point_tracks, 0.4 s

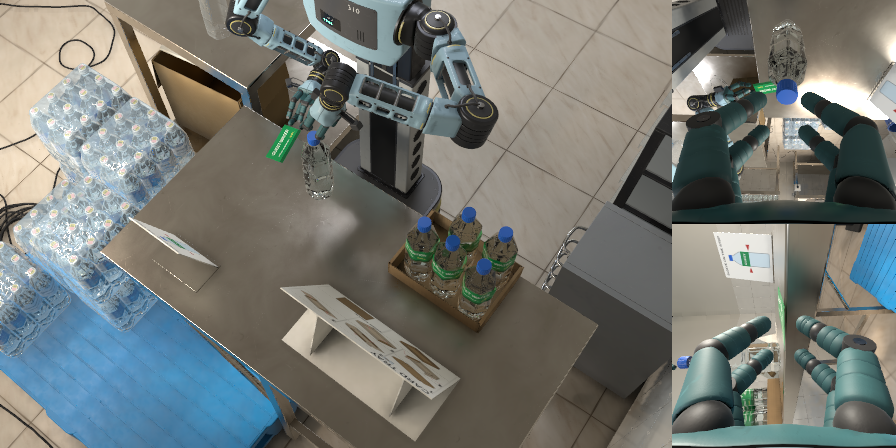R -119 -312 2254, -41 85 -33, 9 39 91, 22, tips 19 -19 131, 19 19 131, -19 19 131, -19 -19 131. L -34 -243 1834, -18 29 94, -60 72 -34, 30, tips 19 23 131, 19 -23 131, -19 -23 131, -19 23 131. Base. Camera 1840, -5 -47 -88
0: (311.9, 87.4, 2.293)
1: (294.3, 115.4, 2.235)
2: (296.2, 122.7, 2.273)
3: (0.019, -0.019, 0.131)
4: (0.019, 0.019, 0.131)
5: (-0.019, 0.019, 0.131)
6: (-0.019, -0.019, 0.131)
10: (329.5, 102.0, 1.721)
11: (314.7, 130.5, 1.826)
12: (327.1, 116.6, 1.843)
13: (0.019, 0.023, 0.131)
14: (0.019, -0.023, 0.131)
15: (-0.019, -0.023, 0.131)
16: (-0.019, 0.023, 0.131)
base: (0.000, 0.000, 0.000)

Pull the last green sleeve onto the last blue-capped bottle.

0: (308.3, 93.7, 2.283)
1: (290.8, 123.0, 2.229)
2: (292.3, 128.3, 2.258)
3: (0.019, -0.013, 0.131)
4: (0.019, 0.014, 0.131)
5: (-0.019, 0.014, 0.131)
6: (-0.019, -0.014, 0.131)
10: (329.5, 102.1, 1.721)
11: (314.8, 130.5, 1.826)
12: (327.2, 116.7, 1.843)
13: (0.019, 0.022, 0.131)
15: (-0.019, -0.023, 0.132)
16: (-0.019, 0.022, 0.131)
